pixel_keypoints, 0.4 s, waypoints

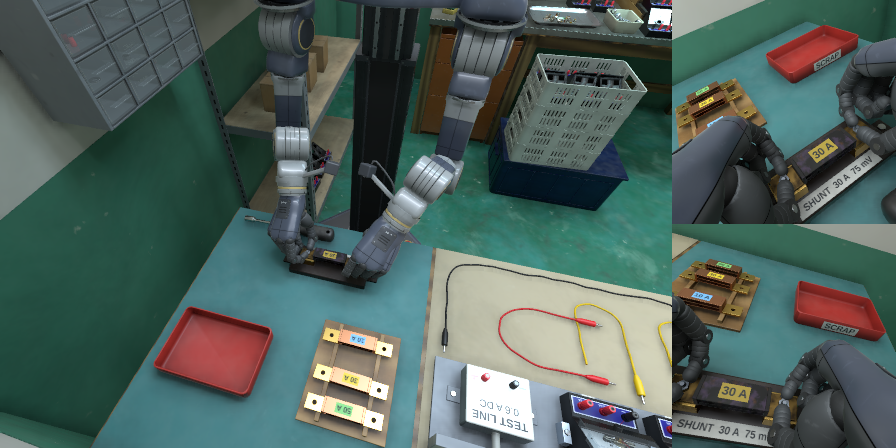R -61 67 726, 33 73 60, -47 68 -56, 0, tips 18 35 106, 19 56 107, 6 43 72, -9 40 64, -21 39 58. L 34 85 709, -32 47 82, 47 -68 57, 0, tips 18 -36 106, 19 -56 108, 6 -43 70, -10 -40 63, -22 -39 57. Base. Camera 633, 0 -64 -77

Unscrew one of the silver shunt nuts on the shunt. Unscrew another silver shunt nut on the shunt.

R445502468471540501473550500t500506497i501492497m500500496r500500495l501501497 L539502533514553500517565499t501494497i500508496m500500495r500499496l501499497 B500500500
